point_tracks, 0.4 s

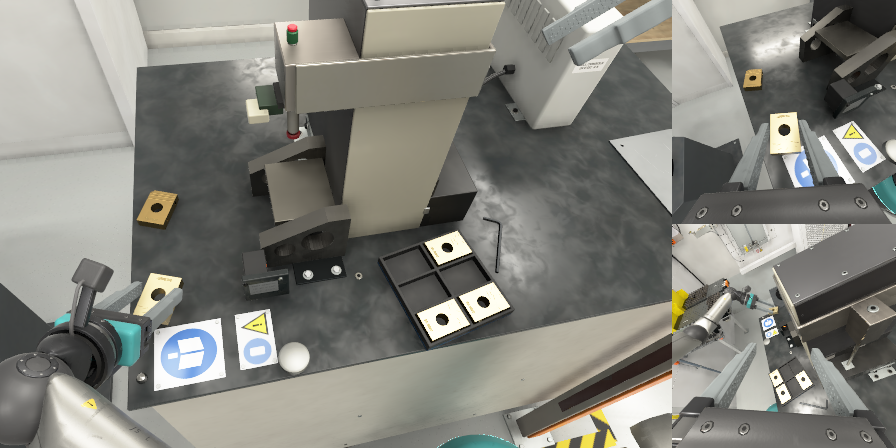R 230 -181 453, -82 44 38, 10 -54 84, 80. L -234 90 593, 7 -22 97, 99 15 -3, 42. Camera 623, 7 -57 -82
0: (705.1, -40.7, 0.408)
1: (586.7, 50.5, 0.412)
2: (553.5, 29.5, 0.495)
10: (101.2, 335.4, 0.477)
11: (177.0, 296.8, 0.592)
12: (129.9, 289.2, 0.594)

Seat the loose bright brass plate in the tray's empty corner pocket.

0: (706.0, -40.8, 0.407)
1: (587.3, 50.5, 0.411)
2: (554.1, 29.5, 0.495)
10: (160.6, 304.0, 0.451)
11: (237.8, 278.3, 0.562)
12: (200.1, 263.1, 0.570)
